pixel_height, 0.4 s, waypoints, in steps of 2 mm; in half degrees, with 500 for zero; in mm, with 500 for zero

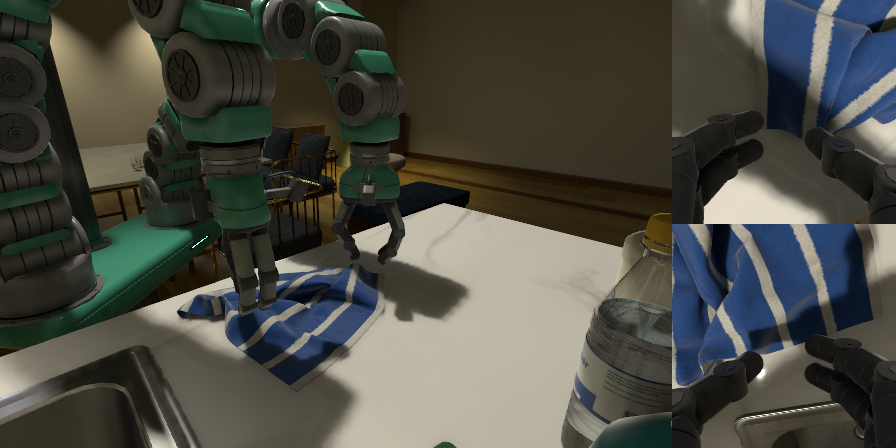R -112 226 378, -1 100 0, 52 1 -85, 29, tips 0 -24 146, 12 23 147, -12 22 147. L 49 252 541, 0 100 0, -99 0 15, 29, tips 0 24 145, 12 -22 147, -12 -22 147. Camera 1211, -1 35 94, 100 2 0

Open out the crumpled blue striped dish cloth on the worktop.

R281332478500480499501t500500500i500500501m500500500 L368250480500500500501t500501500i500500500m500500500
